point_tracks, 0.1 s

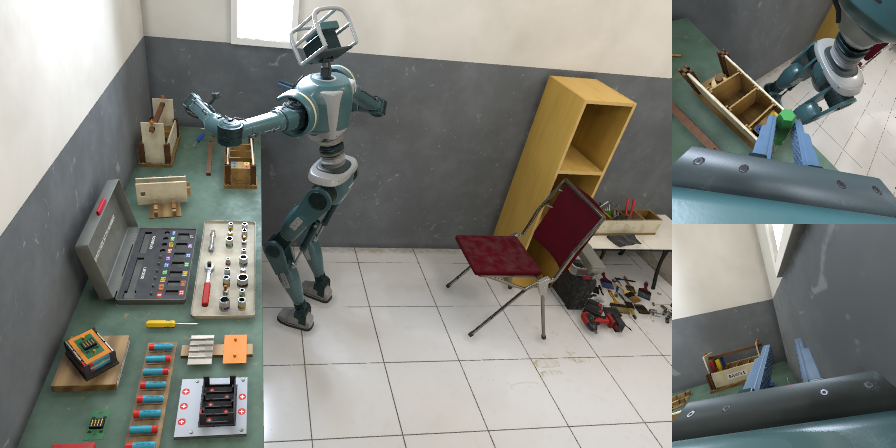R -281 -708 2530, -94 -32 -9, 10 -55 83, 31. L -439 -385 2078, 52 38 76, 66 38 -65, 22. Base. Camera 1143, 11 -82 -56
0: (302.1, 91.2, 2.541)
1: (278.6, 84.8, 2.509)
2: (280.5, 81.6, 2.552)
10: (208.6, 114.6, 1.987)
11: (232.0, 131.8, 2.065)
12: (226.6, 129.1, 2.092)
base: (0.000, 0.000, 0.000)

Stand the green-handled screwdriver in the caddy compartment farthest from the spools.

10: (208.0, 116.6, 1.988)
11: (232.1, 129.9, 2.071)
12: (229.9, 128.3, 2.084)
